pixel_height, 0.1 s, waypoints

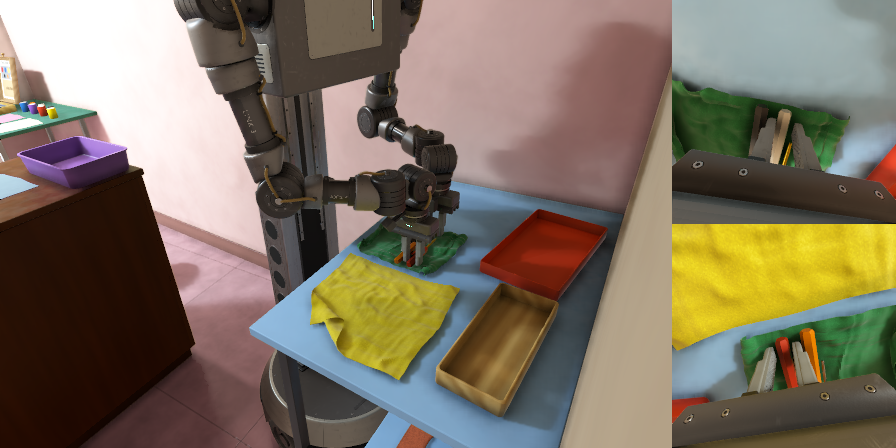R 154 603 874, 0 100 0, -78 0 62, 24. L 236 601 1003, 0 100 0, 79 0 -62, 24. Base. Camera 623, -3 49 87, 100 7 0

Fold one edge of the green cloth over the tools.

R416251042500500500512 L442223046500500500512 B500500500
